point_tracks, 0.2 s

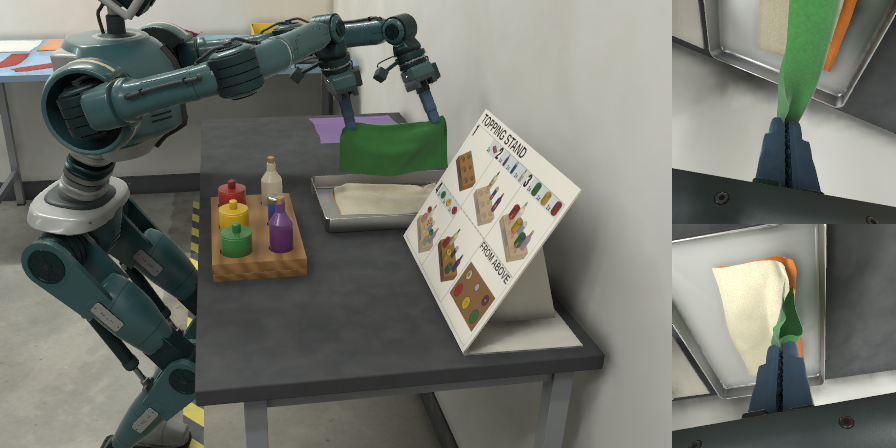R 31 -220 1617, 24 85 46, -24 -41 88, 2. L 219 -239 1664, 38 91 14, -12 -10 99, 2. Base. Camera 1448, 1 -91 -41
0: (335.9, 69.7, 1.562)
1: (350.5, 123.4, 1.608)
2: (347.9, 120.5, 1.627)
10: (413.3, 66.0, 1.647)
11: (431.6, 116.7, 1.675)
12: (434.1, 116.3, 1.653)
base: (0.000, 0.000, 0.000)

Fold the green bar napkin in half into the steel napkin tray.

0: (335.6, 69.6, 1.562)
1: (350.1, 123.2, 1.608)
2: (347.8, 120.5, 1.626)
10: (413.1, 65.9, 1.648)
11: (431.6, 116.6, 1.674)
12: (433.8, 116.1, 1.654)
base: (0.007, -0.026, -0.028)
